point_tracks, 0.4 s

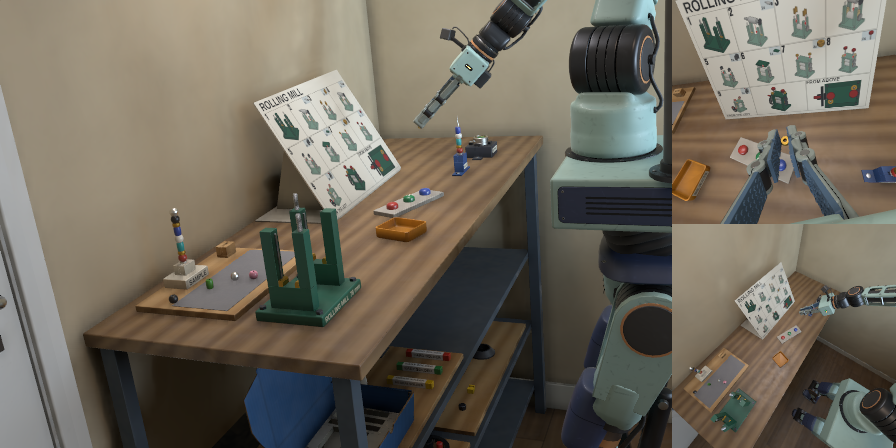R 194 -236 1726, -60 69 39, 22 -33 92, 12. Base. Camera 516, -12 -94 -31
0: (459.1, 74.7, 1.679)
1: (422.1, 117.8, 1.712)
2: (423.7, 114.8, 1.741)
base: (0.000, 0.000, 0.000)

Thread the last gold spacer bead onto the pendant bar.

0: (485.2, 66.7, 1.736)
1: (448.7, 107.3, 1.782)
2: (451.5, 104.8, 1.807)
